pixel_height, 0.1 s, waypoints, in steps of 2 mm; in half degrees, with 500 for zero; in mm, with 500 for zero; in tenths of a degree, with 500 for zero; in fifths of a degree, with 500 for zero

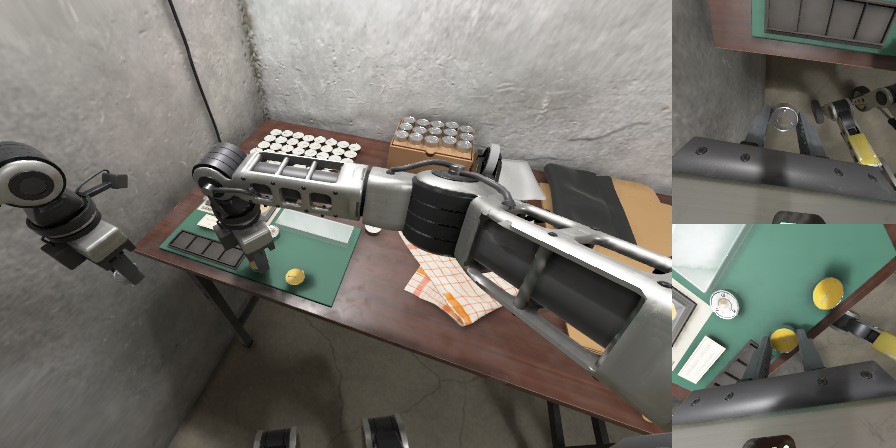R -151 442 299, 1 100 0, 60 -1 -80, 36. L -360 406 248, -1 100 0, 90 1 -44, 36. Base. Head -6 49. Camera 1236, 0 75 66, 100 0 0

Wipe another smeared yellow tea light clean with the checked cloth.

R258261392501500501497 L126269415500500500496 B500500500 E500499
